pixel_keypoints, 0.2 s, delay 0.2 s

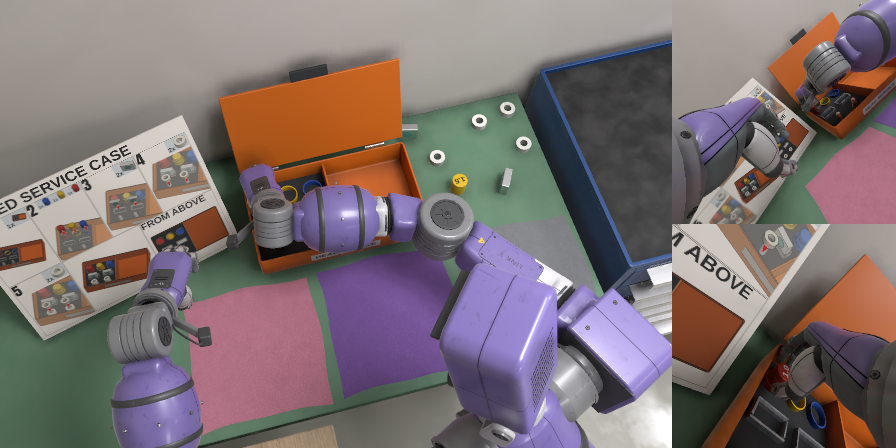R -151 -55 1394, 4 19 98, -37 -91 19, 32, tips 15 22 124, 24 69 125, 6 69 125, -10 43 55. L -245 100 1166, 3 25 97, -1 97 -25, 37, tips 15 -20 124, 21 -73 126, 4 -73 125, -12 -73 121. Base. Camera 1300, -3 -41 -91

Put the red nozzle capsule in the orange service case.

R415432494429474494419435495t500500500i500500500m500507502r500500500 L335568500353610501355564500t500500500 B500500500
